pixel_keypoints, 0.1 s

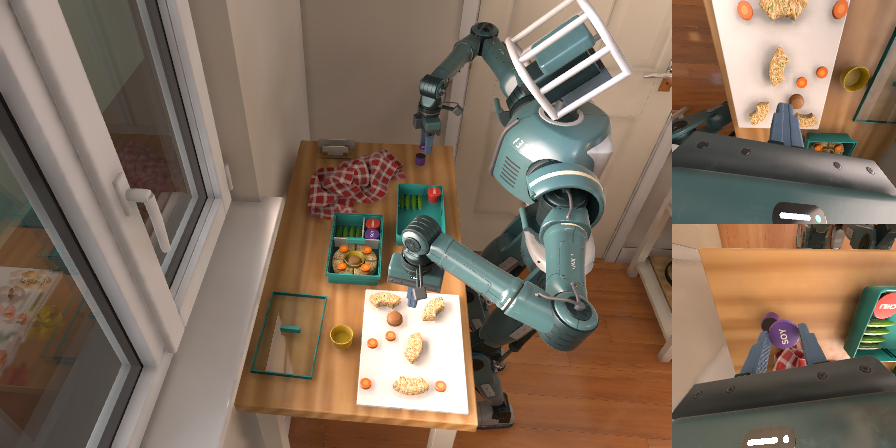R 285 -248 1695, 3 72 70, 14 69 -71, 40. L 169 169 1179, 2 71 70, -96 -19 22, 0. Base. Camera 1099, -3 -72 -70

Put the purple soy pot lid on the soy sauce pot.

R588331513583372511587386515 L580559500570611501581615499
